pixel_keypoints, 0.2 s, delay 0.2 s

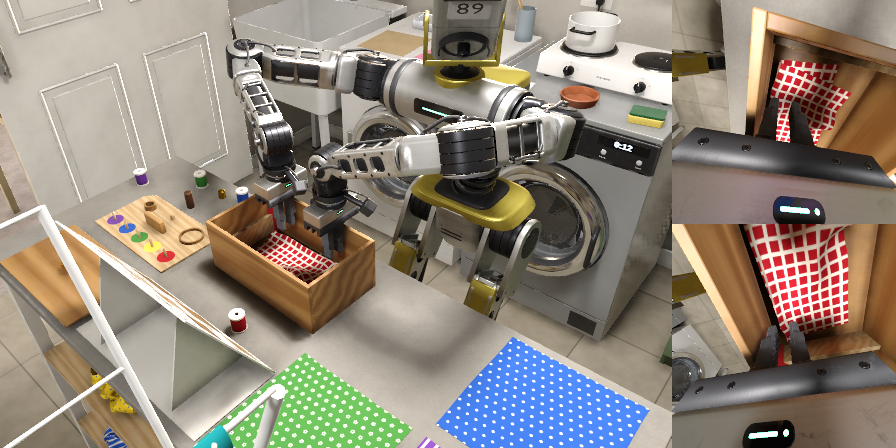R -112 -6 1319, 5 80 59, -70 45 -56, 16. L -5 52 1233, 4 80 60, -70 45 -56, 16. Base. Camera 852, -5 -80 -59

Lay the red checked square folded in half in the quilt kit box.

R438397470449464472437475472 L489435468 B500500500
